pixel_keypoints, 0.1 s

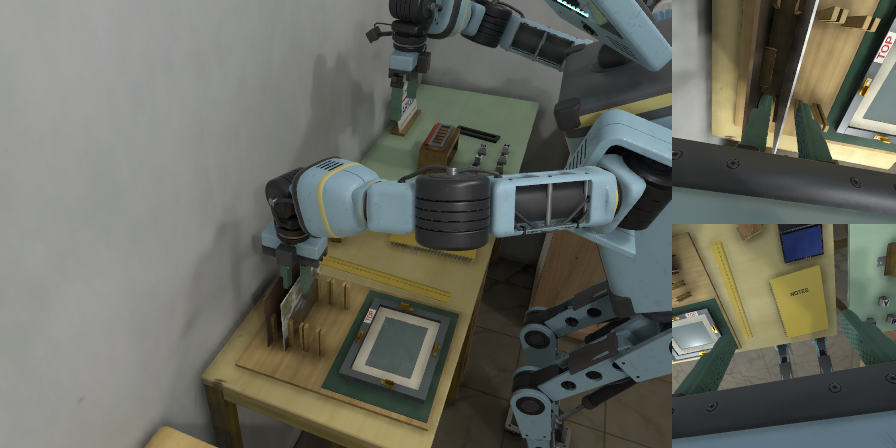R 147 -261 1180, 0 80 59, 37 -55 75, 110. L -76 114 1047, -1 81 59, 93 23 -29, 26. Base. Camera 1588, 0 -80 -59

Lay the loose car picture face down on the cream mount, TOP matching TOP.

R571237500 L458513500464589504455585496
